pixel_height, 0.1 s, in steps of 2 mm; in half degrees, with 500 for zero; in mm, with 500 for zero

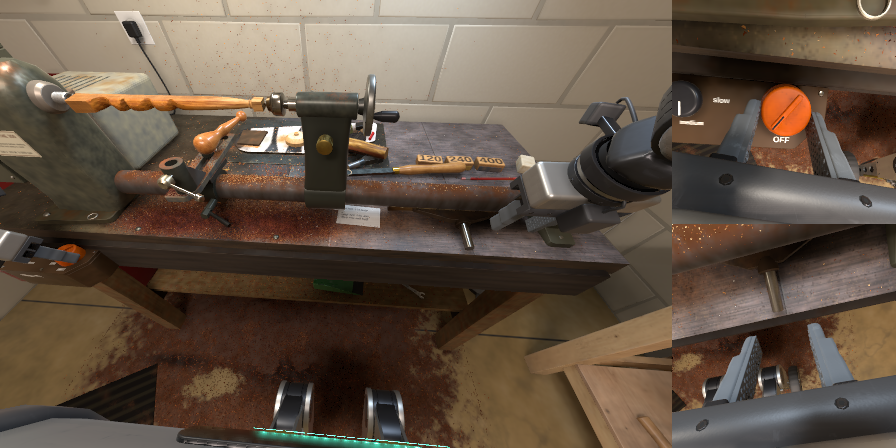R 282 261 232, 3 94 34, 100 -1 -7, 45. L -598 409 269, 7 94 34, 98 0 -19, 44. Camera 1226, 0 75 66, 100 0 0

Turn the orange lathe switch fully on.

R516222483 L059254408500519501490
